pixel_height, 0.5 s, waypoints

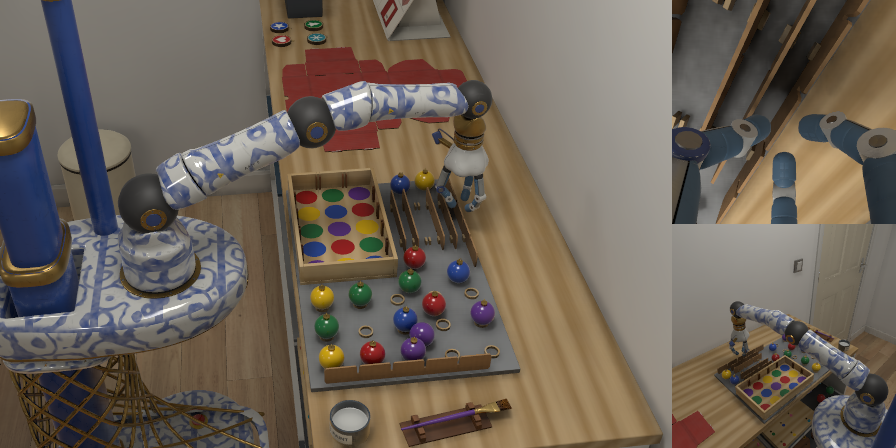R 267 1120 1468, 1 100 1, 99 -1 12, 25, tips 0 -20 147, 18 11 146, -18 10 146. Base. Camera 1191, 0 63 78, 100 0 0

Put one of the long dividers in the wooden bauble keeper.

R460207052500500499483t500511500i493496500m507496500 B500500500
